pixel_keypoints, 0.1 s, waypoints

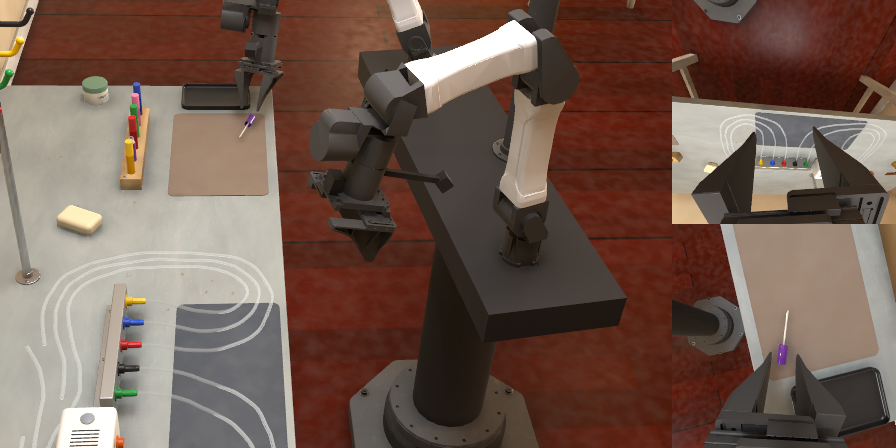R -181 -253 2099, -15 94 29, -97 -20 14, 32. L 41 24 1526, -32 79 52, 30 61 -74, 75. Camera 1163, 5 -78 -62

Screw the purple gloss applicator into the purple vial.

R421236501426324500402317501 L553428500537552500516495500
